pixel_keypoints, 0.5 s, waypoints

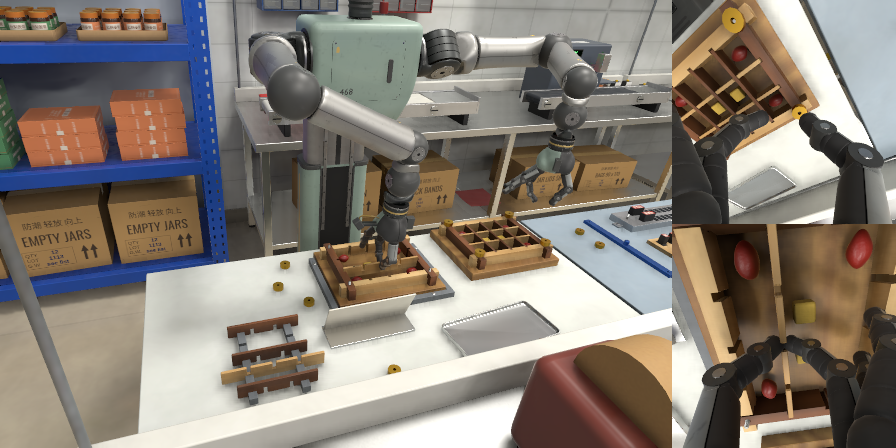R 115 94 1140, -15 83 55, -30 -56 77, 0, tips 0 -10 145, 23 78 145, 0 7 146, -23 77 145. L 574 -71 1248, -5 86 50, 94 21 -28, 28, tips 0 24 145, 23 -101 131, 0 -22 147, -23 -103 129. Base. Camera 713, 4 -86 -50

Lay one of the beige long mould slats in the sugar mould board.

R554501504t500512494i500500500m500481491r500500500 L718400500713463501698459499t500500500i500497497m500501500r500499500 B500500500
